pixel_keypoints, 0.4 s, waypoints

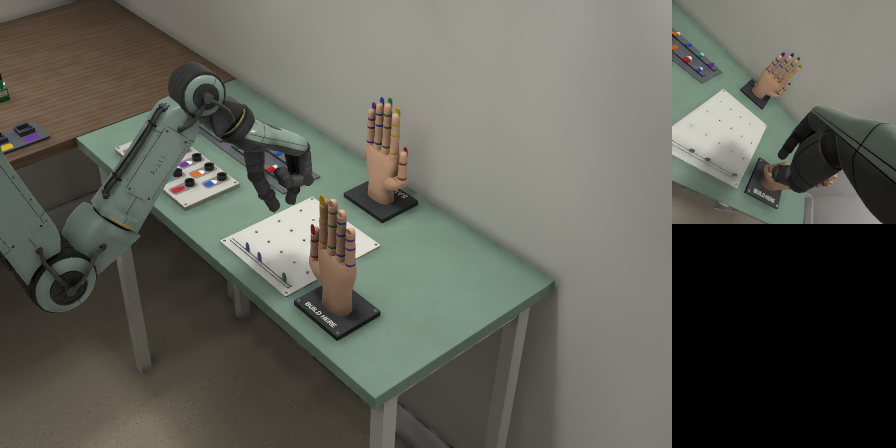R -91 -43 1507, 11 89 45, 83 -33 45, 4, tips 20 40 149, 22 73 150, 8 53 90, -13 49 80. Base. Camera 1066, 0 -80 -60

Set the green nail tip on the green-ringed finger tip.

R438465556441560554455551555t500500500i500501500m500500500r500500501 B500500500
